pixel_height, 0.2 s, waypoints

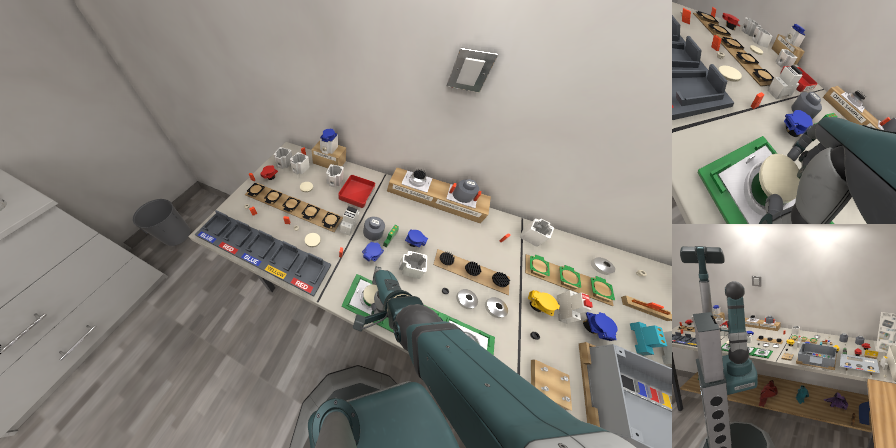R 99 594 186, -16 99 1, 12 1 99, 30, tips 16 16 107, 16 79 108, 6 45 65. Base. Head 76 55. Camera 633, 0 82 57, 100 0 0

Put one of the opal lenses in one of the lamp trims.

R372295037500500500496t499502499i500497499m500500500 B500500500
